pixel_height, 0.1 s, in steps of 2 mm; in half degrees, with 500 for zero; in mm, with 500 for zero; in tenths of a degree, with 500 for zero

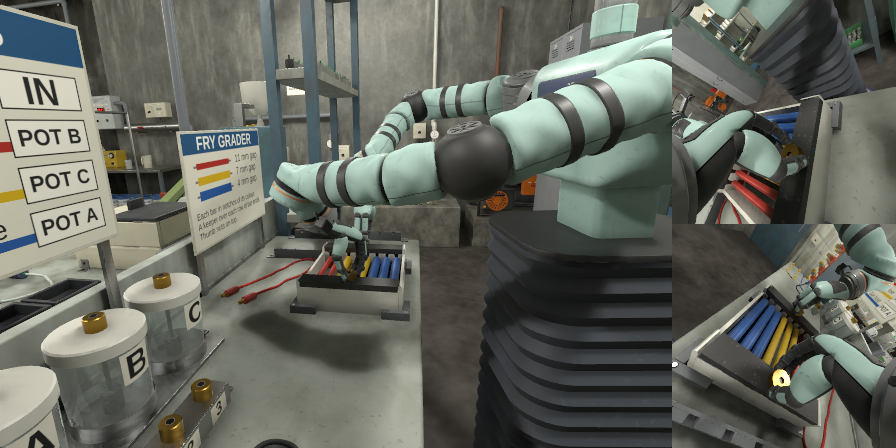R 62 270 850, 1 100 0, -38 0 -93, 20, tips 9 22 104, 19 53 104, 4 57 105. L 16 273 652, 0 100 0, -81 0 -58, 17, tips 22 -22 104, 19 -53 106, 3 -50 105. Base. Camera 1229, -1 26 97, 100 4 0

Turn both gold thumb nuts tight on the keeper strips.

R363238480500501500485t506514496i499495498m499494498 L348271479500502500485t494488497i499510497m501504499 B500500500
